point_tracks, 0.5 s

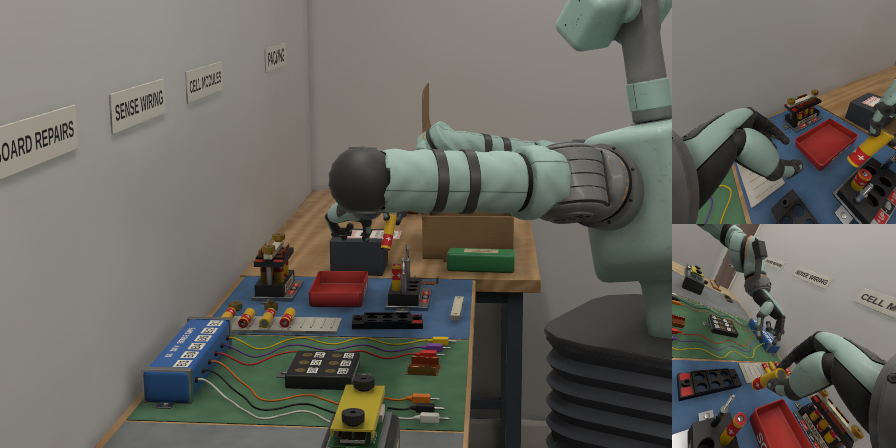R 104 -13 2068, -17 96 -24, -78 -28 -57, 6, tips 13 27 104, 13 52 105, 6 38 53. L 32 21 1967, 25 60 76, 94 3 -34, 16, tips 12 -20 104, 13 -60 105, 5 -36 62. Base. Camera 588, -2 -98 -21
0: (401.5, 154.7, 2.096)
1: (396.4, 217.8, 2.075)
2: (386.1, 213.9, 2.061)
3: (0.013, 0.027, 0.104)
4: (0.013, 0.052, 0.105)
5: (0.006, 0.038, 0.053)
10: (335.9, 192.4, 1.876)
11: (362.8, 235.4, 1.961)
12: (343.6, 234.6, 1.973)
13: (0.012, -0.020, 0.104)
14: (0.013, -0.060, 0.105)
15: (0.005, -0.036, 0.062)
base: (0.000, 0.000, 0.000)

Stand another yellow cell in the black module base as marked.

0: (397.7, 171.1, 2.082)
1: (400.9, 234.2, 2.107)
2: (392.4, 235.2, 2.096)
3: (0.014, 0.039, 0.100)
4: (0.015, 0.042, 0.101)
10: (290.5, 213.3, 1.901)
11: (306.4, 277.8, 1.942)
12: (286.2, 277.7, 1.948)
13: (0.013, -0.020, 0.104)
